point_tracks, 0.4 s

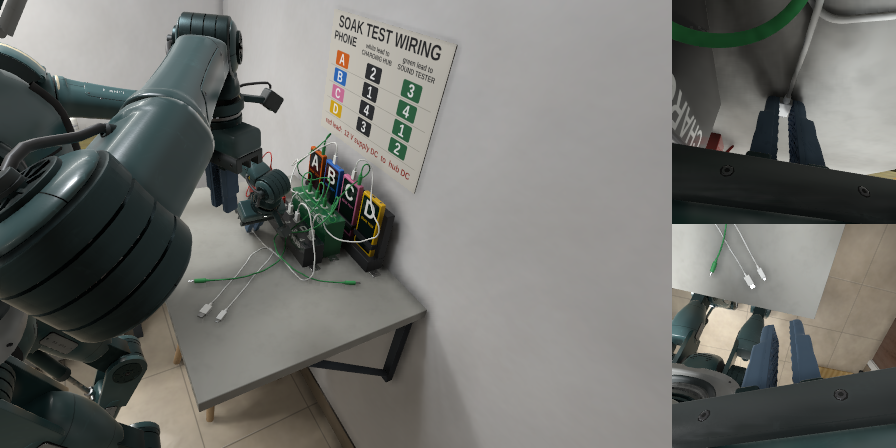R -162 -35 549, -10 80 60, 83 39 -39, 13. L -223 7 1009, -40 44 80, -82 22 -53, 11. Base. Camera 606, 14 -82 -55
0: (215.4, 119.6, 0.477)
1: (215.2, 194.9, 0.555)
2: (231.4, 203.2, 0.542)
10: (262.4, 204.1, 0.913)
11: (245.8, 227.0, 1.001)
12: (256.6, 224.4, 1.018)
base: (0.000, 0.000, 0.000)

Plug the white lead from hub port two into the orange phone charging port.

0: (215.9, 119.5, 0.478)
1: (215.6, 194.7, 0.556)
2: (231.7, 203.1, 0.543)
10: (257.9, 185.9, 0.894)
11: (246.6, 209.5, 0.990)
12: (254.2, 208.6, 0.999)
